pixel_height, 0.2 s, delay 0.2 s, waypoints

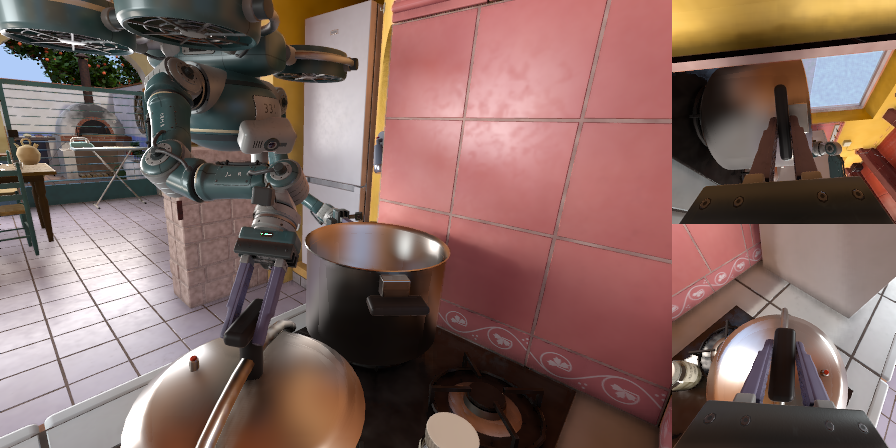R -105 248 362, -14 72 -68, -98 -1 20, 30. L 72 278 874, 40 0 -92, 0 -100 0, 16. Camera 486, 1 28 96, 100 -4 0

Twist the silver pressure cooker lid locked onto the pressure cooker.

R236221384498447499470 L357233209500500500484
